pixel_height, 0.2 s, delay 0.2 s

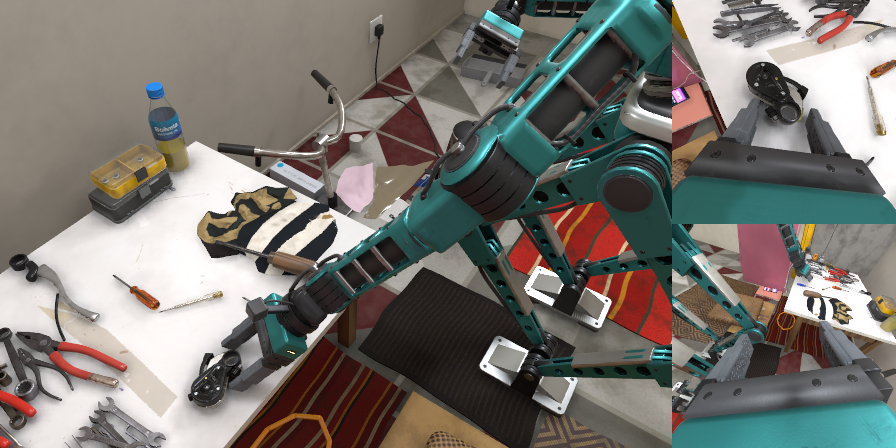R 299 563 992, -44 35 -83, -88 -37 31, 94. L -166 752 418, -74 63 -23, -30 0 95, 66. Camera 771, -1 72 69, 100 1 0

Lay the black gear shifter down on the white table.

R480068208 L247352039
